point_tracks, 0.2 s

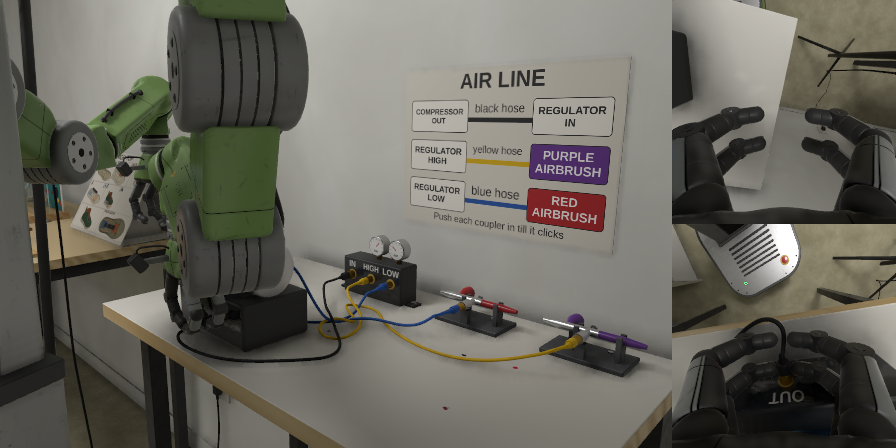R -218 164 869, 3 98 22, -59 -16 79, 8, tips 18 -13 130, 18 11 129, -18 15 130, -18 -15 130. L -362 2 1150, 0 98 19, -82 -11 56, 40, tips 19 28 130, 18 -28 131, -18 -28 131, -18 28 131. Base. Camera 362, 0 -98 -20
0: (189.1, 254.1, 0.843)
1: (199.2, 330.8, 0.858)
2: (192.2, 325.3, 0.880)
3: (0.018, -0.013, 0.130)
4: (0.018, 0.011, 0.129)
5: (-0.018, 0.015, 0.130)
6: (-0.018, -0.015, 0.130)
10: (156.3, 165.9, 1.126)
11: (150.9, 222.4, 1.166)
12: (169.5, 225.6, 1.133)
13: (0.019, 0.028, 0.130)
14: (0.018, -0.028, 0.131)
15: (-0.018, -0.028, 0.131)
16: (-0.018, 0.028, 0.131)
base: (0.000, 0.000, 0.000)

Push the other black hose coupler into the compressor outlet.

0: (189.4, 254.2, 0.844)
1: (201.5, 332.6, 0.852)
2: (190.3, 323.9, 0.887)
3: (0.018, -0.020, 0.130)
4: (0.018, 0.020, 0.131)
5: (-0.018, 0.020, 0.130)
6: (-0.018, -0.020, 0.130)
10: (156.3, 165.9, 1.126)
11: (151.0, 222.4, 1.166)
12: (169.6, 225.6, 1.133)
13: (0.019, 0.028, 0.131)
14: (0.018, -0.027, 0.131)
